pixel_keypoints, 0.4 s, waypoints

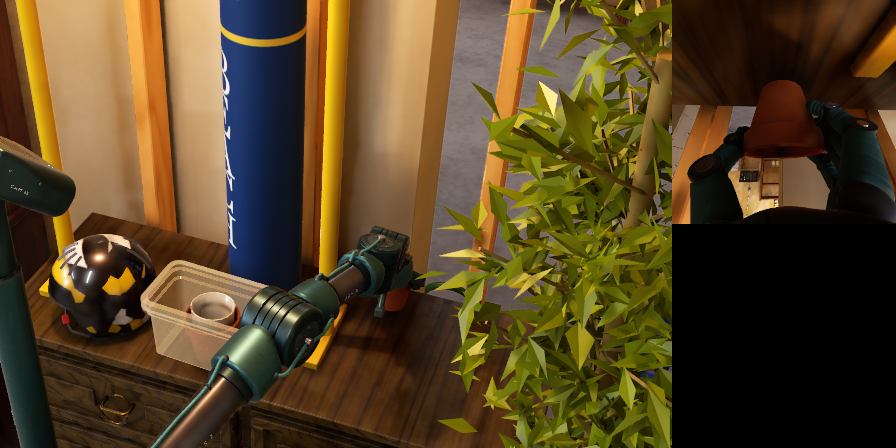R 122 122 2085, 10 31 95, -97 -17 16, 76, tips 0 -49 144, 35 32 146, 12 41 147, -12 49 147, -35 35 147. Camera 1437, 4 -80 -60

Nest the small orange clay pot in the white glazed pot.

R542624436567652438529638439t500513500i500496499m500489499r500493500l500492499
